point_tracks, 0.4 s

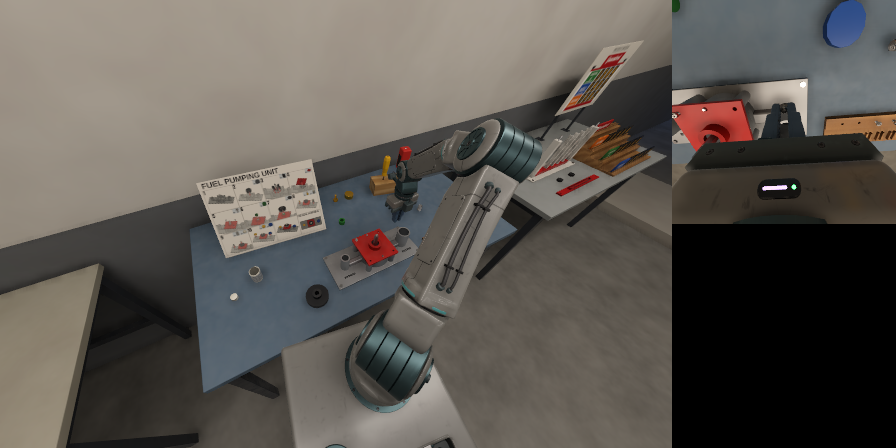R 241 -24 892, 1 66 75, 89 -34 29, 10. Base. Camera 758, 0 -66 -75
0: (402.3, 194.2, 0.802)
1: (392.6, 218.3, 0.888)
2: (398.7, 215.8, 0.896)
base: (0.000, 0.000, 0.000)

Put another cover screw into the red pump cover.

0: (385.1, 200.4, 0.774)
1: (377.8, 224.3, 0.861)
2: (382.1, 222.5, 0.866)
